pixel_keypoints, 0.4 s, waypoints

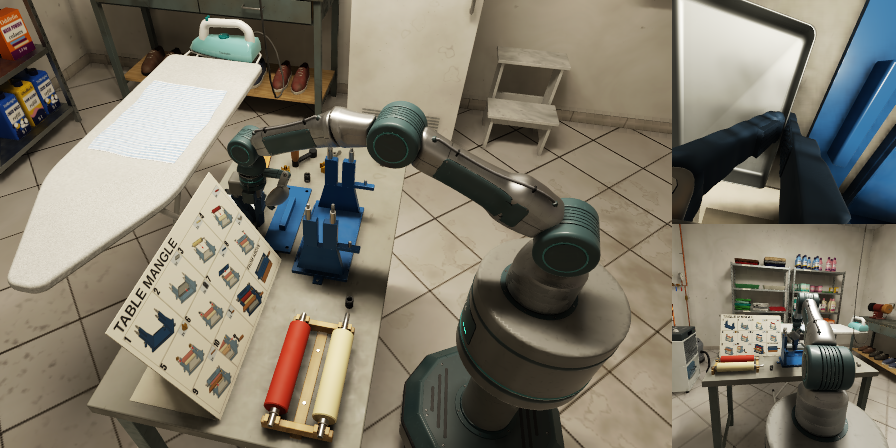R -216 -11 1288, -2 71 71, 98 14 -11, 2. Base. Camera 919, 2 -71 -71

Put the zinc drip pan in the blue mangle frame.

R418425475419477477423477478
